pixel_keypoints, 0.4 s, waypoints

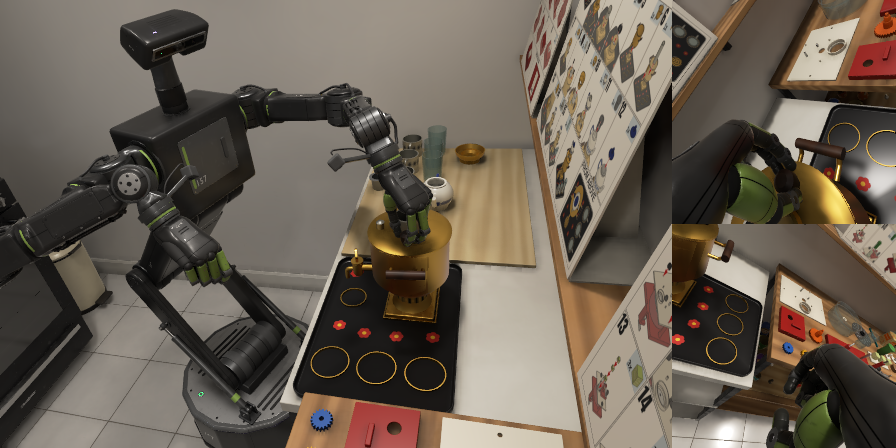R -231 106 909, 12 82 56, 83 23 -51, 8, tips 17 31 106, 18 64 108, 7 43 74, -10 41 66, -22 39 60. L 137 22 968, 11 81 58, -60 -41 68, 19, tips 17 -31 124, 24 -63 125, 6 -66 125, -10 -40 60, -21 -40 54. Base. Camera 827, -12 -82 -56

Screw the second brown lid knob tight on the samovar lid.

R359505500371580502383587498t499500501i500500500m500500500r500500500l500500500 L566437500562507503574523495t500503500i500497500m500498500r500500500l500500501 B500500500
